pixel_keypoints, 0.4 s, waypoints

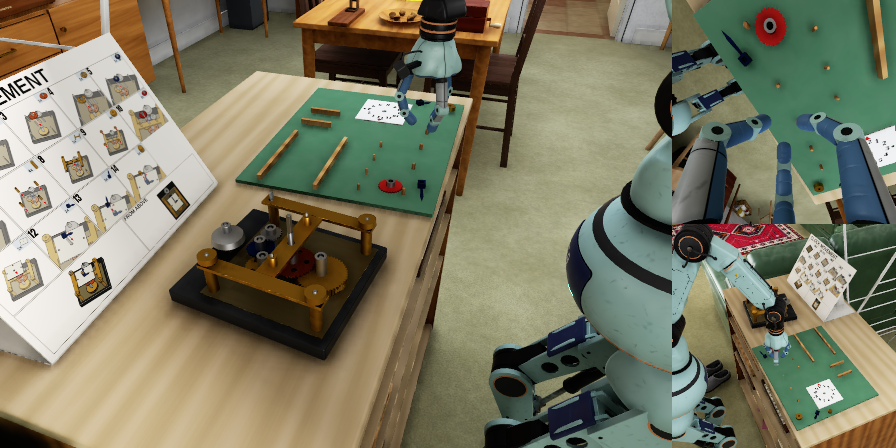R 168 -195 914, -1 80 60, -26 -58 77, 34, tips 0 -25 146, 21 13 147, -22 13 146. Base. Camera 500, -1 -79 -61

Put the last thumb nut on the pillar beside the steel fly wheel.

R614220636612314632601300622t500500500i500500500m500500500 B500500500
